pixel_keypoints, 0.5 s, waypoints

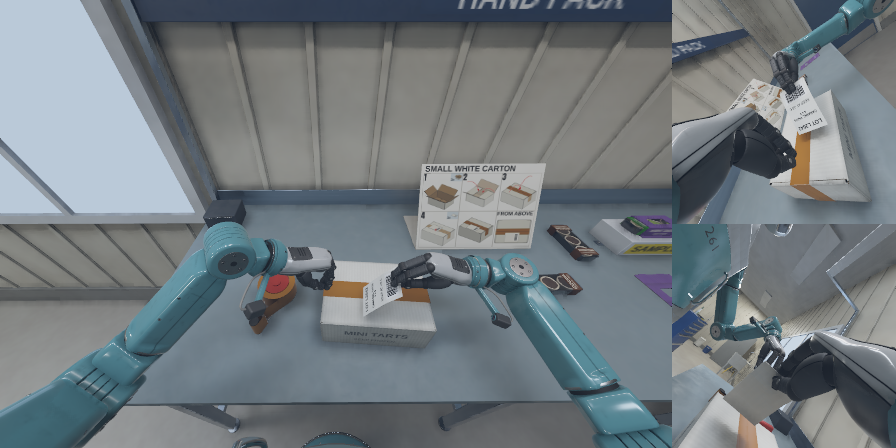R 130 121 468, -82 39 43, -57 -63 -52, 0, tips 16 44 123, 21 52 125, 8 52 124. L -27 132 492, 19 67 72, -88 44 -18, 0, tips 15 -41 124, 22 -51 125, 4 -50 125. Base. Head 0 42. Camera 619, 0 -74 -67

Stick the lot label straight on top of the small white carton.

R613584585561608577557602578t505532482i498473484m497487493 L490552523498600520505593520t501497500i500501500m500500500 B500500500 E498501
